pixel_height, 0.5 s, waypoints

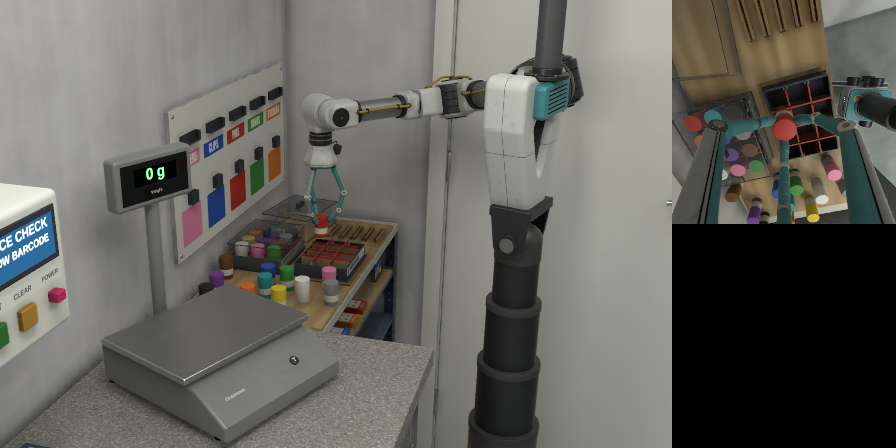R -38 749 2073, 0 100 0, 47 0 -88, 31, tips 0 -20 199, 19 11 199, -19 12 199. Base. Camera 878, 0 35 94, 100 0 0

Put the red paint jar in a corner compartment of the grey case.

R321218116501500500485t500509498i488491496m511494497 B500500500
